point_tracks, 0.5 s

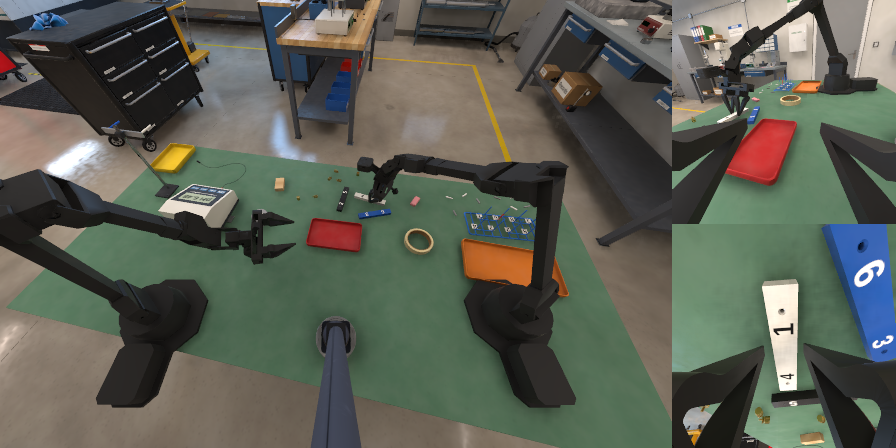R 135 -102 852, -32 44 84, -36 76 -54, 36. L -128 27 633, 98 -6 20, 15 88 -45, 66. Head 0 55. Camera 1508, 0 -57 -82
0: (386.9, 176.7, 0.751)
1: (372.6, 191.1, 0.867)
2: (368.5, 201.2, 0.837)
10: (245.0, 235.7, 0.610)
11: (290.7, 246.7, 0.614)
12: (289.0, 219.3, 0.653)
head: (0.000, 0.960)

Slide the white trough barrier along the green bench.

0: (386.1, 177.6, 0.754)
1: (371.3, 193.1, 0.866)
2: (368.3, 200.6, 0.843)
10: (244.9, 235.8, 0.610)
11: (290.7, 246.7, 0.613)
12: (289.0, 219.4, 0.652)
